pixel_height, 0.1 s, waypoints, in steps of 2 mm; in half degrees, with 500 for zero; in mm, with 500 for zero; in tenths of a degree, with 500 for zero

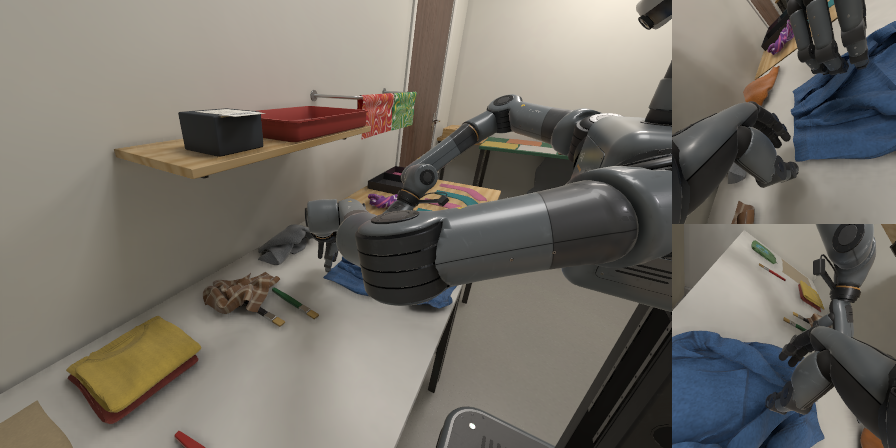R 167 436 744, -1 100 -2, -83 -2 -56, 56, tips 17 11 124, 27 82 125, 6 83 125, -16 83 121. L -9 467 719, -7 100 4, -14 3 -99, 34, tips 17 -22 123, 26 -72 124, 6 -72 124, -15 -72 121. Base. Camera 1317, 1 43 90, 100 -2 0

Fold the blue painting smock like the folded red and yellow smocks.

R387250439502498500500t500500500i500500500m500500500r500500500 L329262422500500500501t500500500i500500500m500500500r500500500
